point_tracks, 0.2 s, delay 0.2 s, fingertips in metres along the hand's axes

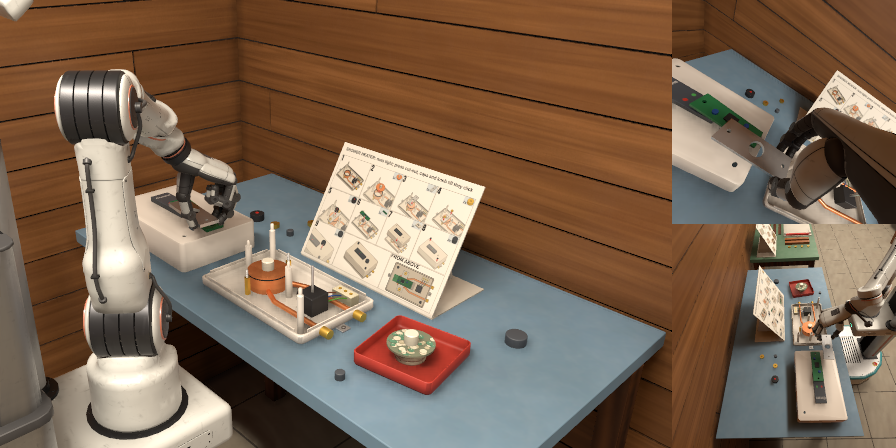R -298 -13 1595, -6 89 44, 75 -25 61, 43, tips 21 34 176, 34 99 178, 9 99 178, -15 60 80, -31 60 72. Base. Camera 787, 2 -91 -41
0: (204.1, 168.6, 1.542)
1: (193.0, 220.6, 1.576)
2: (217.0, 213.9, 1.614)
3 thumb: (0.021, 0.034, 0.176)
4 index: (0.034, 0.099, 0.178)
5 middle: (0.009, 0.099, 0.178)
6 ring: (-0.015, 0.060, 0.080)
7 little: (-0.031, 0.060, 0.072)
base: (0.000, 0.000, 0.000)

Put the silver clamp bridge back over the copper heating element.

0: (211.8, 168.4, 1.520)
1: (202.7, 218.9, 1.565)
2: (224.2, 216.7, 1.580)
3 thumb: (0.026, 0.077, 0.161)
4 index: (0.031, 0.078, 0.172)
5 middle: (0.008, 0.078, 0.170)
6 ring: (-0.015, 0.061, 0.080)
